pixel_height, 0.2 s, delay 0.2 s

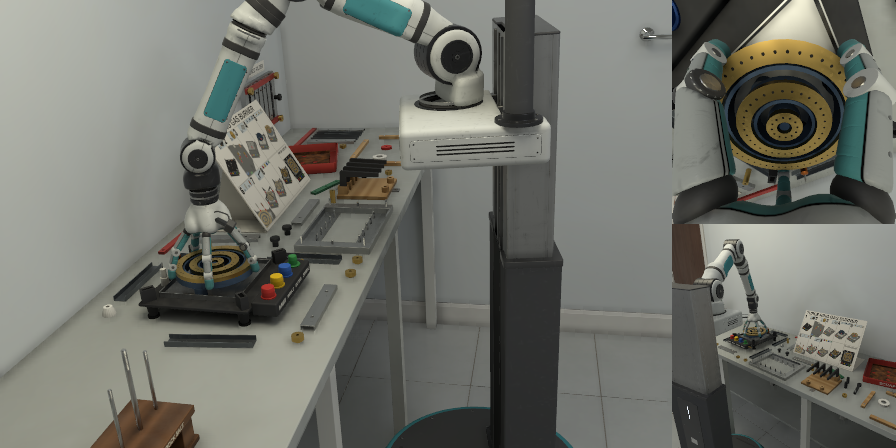R -317 658 1448, 0 100 0, -96 0 28, 158, tips 0 -93 144, 89 -29 145, 54 75 144, -55 75 145, -88 -29 145. Base. Camera 735, -3 37 93, 100 8 0

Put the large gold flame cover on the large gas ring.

R214264076500500500500t500495496i505499496m503506497r496505497l495498496 B500500500
